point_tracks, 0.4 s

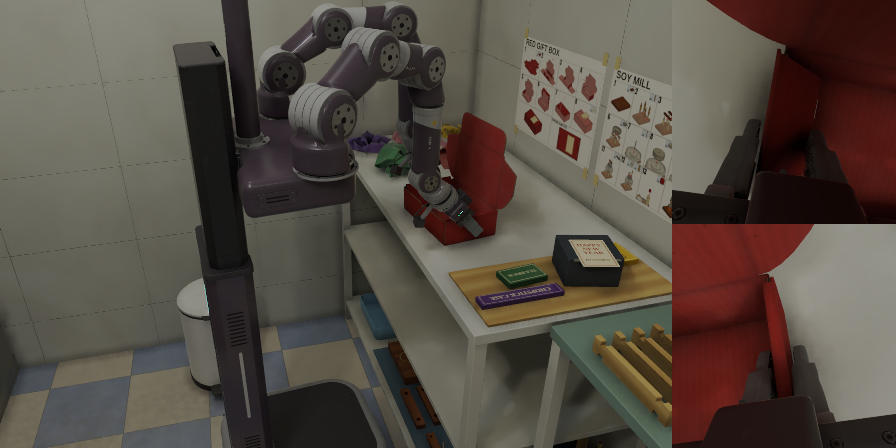R 357 11 1527, 65 54 53, 32 44 -84, 19. L 277 -93 1700, 34 76 55, 34 44 -83, 43. Base. Camera 768, -3 -88 -47
0: (447.3, 201.2, 1.463)
1: (468.8, 223.8, 1.543)
2: (476.6, 230.4, 1.511)
10: (420.1, 156.5, 1.634)
11: (436.3, 195.2, 1.673)
12: (425.8, 186.5, 1.726)
base: (0.000, 0.000, 0.000)

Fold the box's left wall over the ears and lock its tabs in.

0: (447.0, 202.7, 1.465)
1: (468.9, 224.8, 1.545)
2: (476.6, 231.4, 1.512)
10: (410.8, 162.9, 1.648)
11: (435.7, 193.5, 1.694)
12: (427.5, 186.9, 1.735)
